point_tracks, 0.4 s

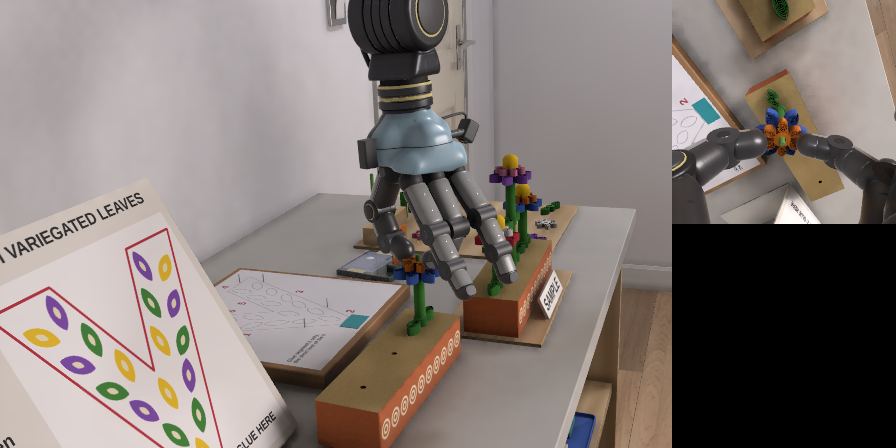R 96 43 911, 11 96 24, 54 15 -83, 26, tips 0 -27 159, 30 110 168, 0 22 160, -30 111 168. Camera 442, -7 -95 -29
0: (409.5, 157.8, 0.881)
1: (406.0, 256.6, 0.930)
2: (431.0, 264.0, 0.892)
3: (0.000, -0.027, 0.159)
4: (0.030, 0.110, 0.168)
5: (0.000, 0.022, 0.160)
6: (-0.030, 0.111, 0.168)

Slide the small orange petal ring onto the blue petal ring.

0: (409.4, 159.0, 0.882)
1: (405.4, 257.5, 0.931)
2: (431.4, 265.3, 0.891)
3: (0.000, -0.028, 0.159)
5: (0.000, 0.023, 0.160)
6: (-0.030, 0.112, 0.168)
